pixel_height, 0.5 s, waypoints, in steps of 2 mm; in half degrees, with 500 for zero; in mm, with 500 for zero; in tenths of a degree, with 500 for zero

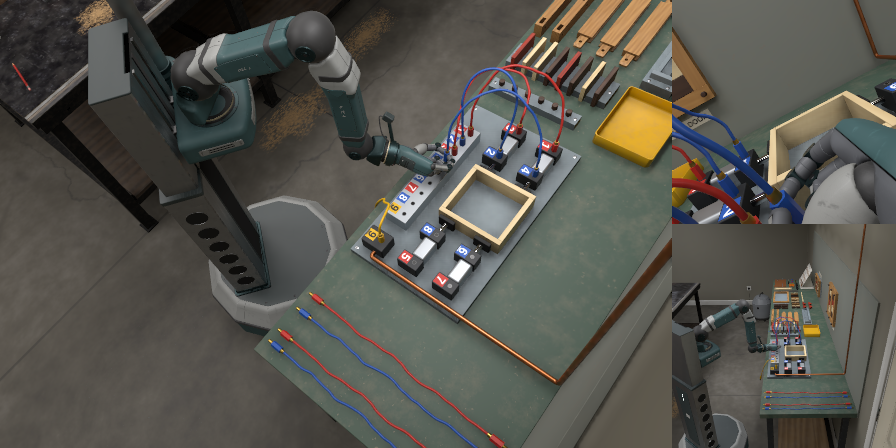R 97 1196 830, 85 34 40, 43 0 -90, 1, tips 17 35 105, 19 57 108, 7 45 63. Base. Camera 2100, -14 87 48, 99 16 0

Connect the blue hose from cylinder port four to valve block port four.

R449157447500501500499t504520489i505480485m500500500 B500500500
